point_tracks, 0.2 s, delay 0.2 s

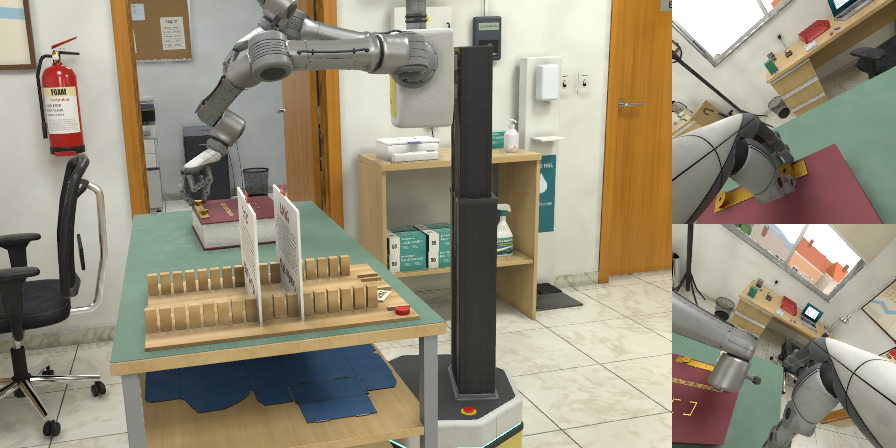R -258 -433 2124, 4 97 23, -100 3 5, 104, tips 9 -10 133, 25 112 135, 7 113 135, -11 113 131. L -401 -72 2080, 4 97 22, 89 -14 44, 16, tips 16 -35 134, 25 -65 135, 6 -68 135, -11 -44 62. Base. Camera 1333, -3 -97 -23
0: (245.0, 35.0, 2.097)
1: (268.5, 76.1, 2.121)
2: (227.0, 77.6, 2.127)
3: (0.009, -0.010, 0.133)
4: (0.025, 0.112, 0.135)
5: (0.007, 0.113, 0.135)
6: (-0.011, 0.113, 0.131)
10: (193.3, 157.0, 2.054)
11: (202.7, 197.4, 2.088)
12: (190.8, 198.9, 2.073)
13: (0.016, -0.035, 0.134)
14: (0.025, -0.065, 0.135)
15: (0.006, -0.068, 0.135)
16: (-0.011, -0.044, 0.062)
base: (0.000, 0.000, 0.000)

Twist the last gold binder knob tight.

0: (245.1, 34.9, 2.097)
1: (268.5, 76.0, 2.121)
2: (227.0, 77.6, 2.127)
10: (193.6, 157.0, 2.051)
11: (200.4, 198.2, 2.076)
12: (194.0, 198.2, 2.081)
13: (0.016, -0.038, 0.133)
14: (0.025, -0.062, 0.134)
15: (0.006, -0.066, 0.134)
16: (-0.011, -0.045, 0.061)
